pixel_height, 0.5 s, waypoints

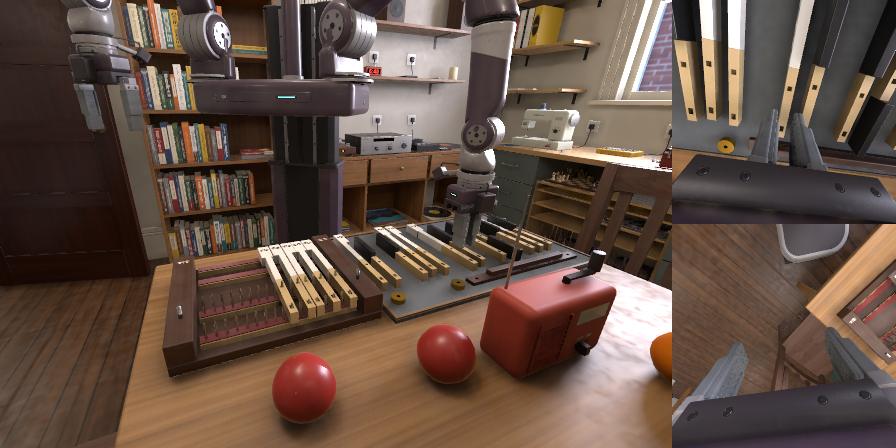R -447 45 661, 0 100 0, 96 0 -27, 94. L 281 278 620, 0 100 1, 93 0 38, 18. Base. Camera 341, 0 36 93, 100 -1 0

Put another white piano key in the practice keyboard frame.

R114123296500500500500 L460252030 B500500499
